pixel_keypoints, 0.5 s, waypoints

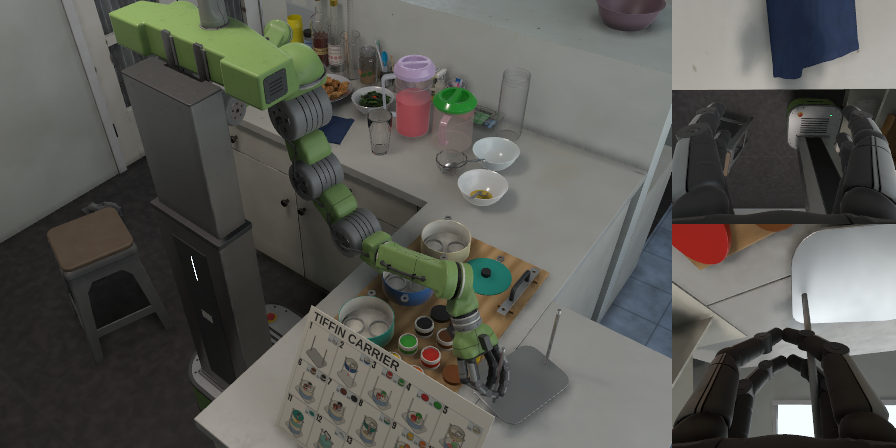R 326 351 1348, 34 93 14, 86 -37 36, 0, tips 18 -8 146, 18 5 145, -18 10 147, -18 -3 145. L -166 -399 2134, 4 75 66, 75 41 -52, 126, tips 18 74 147, 18 -74 147, -18 -74 147, -18 74 147. Base. Camera 1253, -5 -75 -66

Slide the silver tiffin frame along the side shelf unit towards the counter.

R629679491642761489651753491t500503499i500499499m500491497r500502499 L446273500465331500435311500 B500500500
